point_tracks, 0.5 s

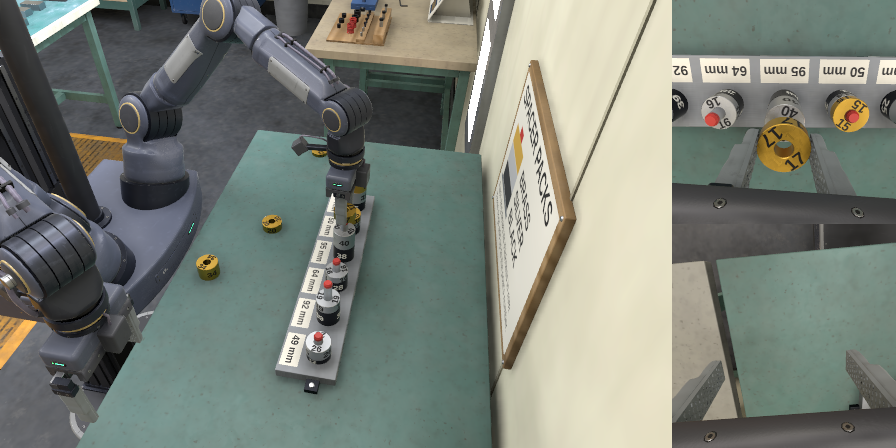R -300 197 677, -1 74 67, 19 -66 73, 110. L 17 -28 1022, 0 74 67, 27 -65 72, 44. Base. Camera 1666, 1 -74 -67
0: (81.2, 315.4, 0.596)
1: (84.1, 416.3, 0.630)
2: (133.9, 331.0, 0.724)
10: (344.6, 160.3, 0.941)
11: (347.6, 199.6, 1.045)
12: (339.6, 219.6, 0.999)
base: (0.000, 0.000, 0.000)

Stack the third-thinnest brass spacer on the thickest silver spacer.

10: (344.2, 173.0, 0.960)
11: (346.0, 213.1, 1.057)
12: (340.4, 227.3, 1.025)
